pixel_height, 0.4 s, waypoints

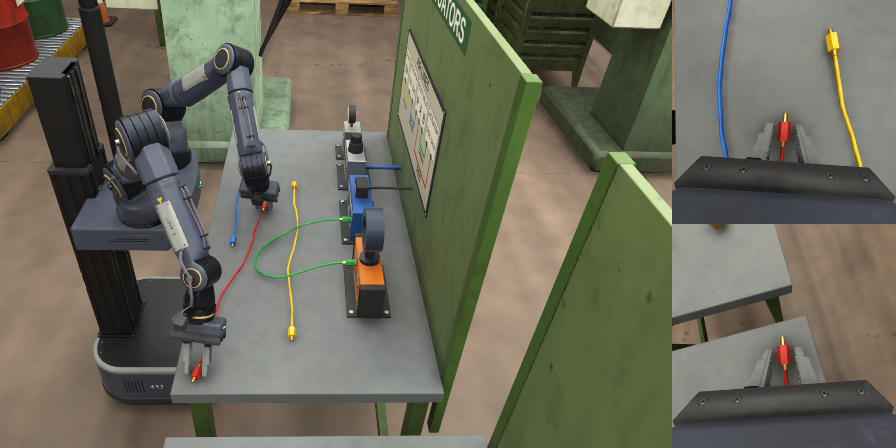R -261 1010 753, -6 91 -42, -99 0 14, 30. L -176 1010 1373, 6 91 42, 99 0 -15, 30. Base. Camera 1027, 3 62 79, 100 -5 0

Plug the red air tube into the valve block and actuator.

R196368016500500500470 L263205016500500500470 B499500500
